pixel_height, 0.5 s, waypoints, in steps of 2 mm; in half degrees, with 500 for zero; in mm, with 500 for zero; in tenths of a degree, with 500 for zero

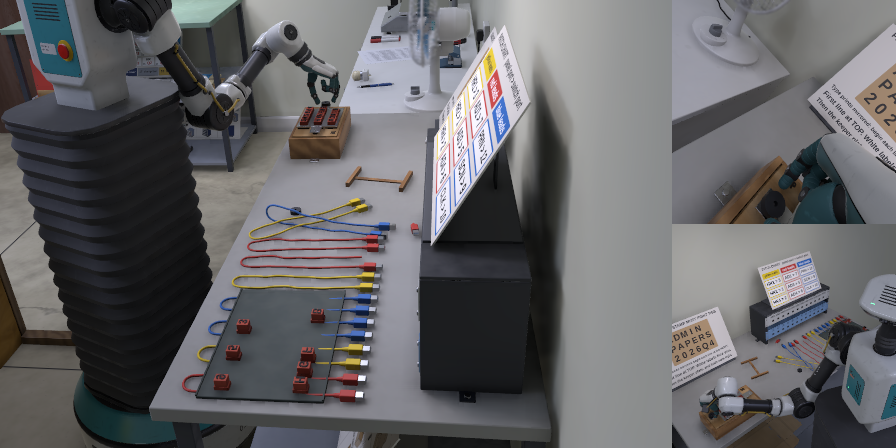R -72 639 1921, 0 100 0, 99 0 16, 18, tips 14 24 124, 15 70 125, 7 44 69, -10 41 61, -22 40 55. Base. Camera 1570, -3 48 88, 100 7 0

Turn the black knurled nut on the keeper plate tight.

R324098466501389500501t500500500i500500500m500500505r500500504l501499505 B500500500
